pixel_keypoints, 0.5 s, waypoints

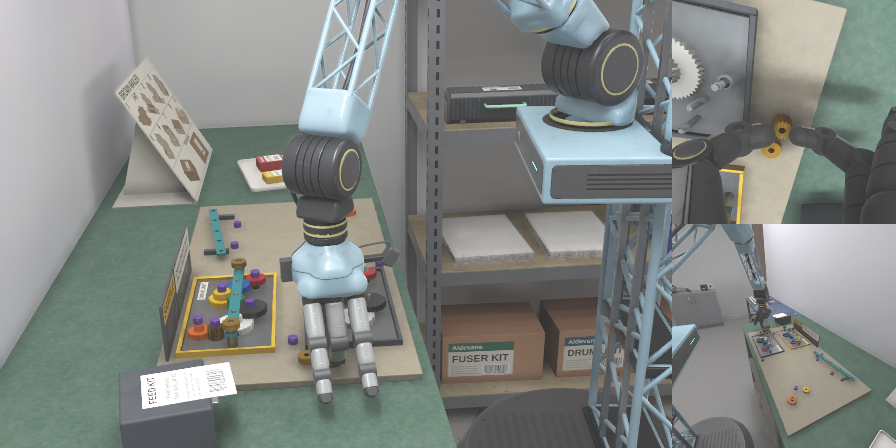R -6 183 1172, 4 93 36, 19 34 -92, 13, tips 0 -21 158, 30 119 162, 0 15 160, -30 120 161. Base. Camera 639, -3 -93 -37

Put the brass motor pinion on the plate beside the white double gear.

R494528518496636512498645523t500503499i500497502m500496498r500496503 B500500500
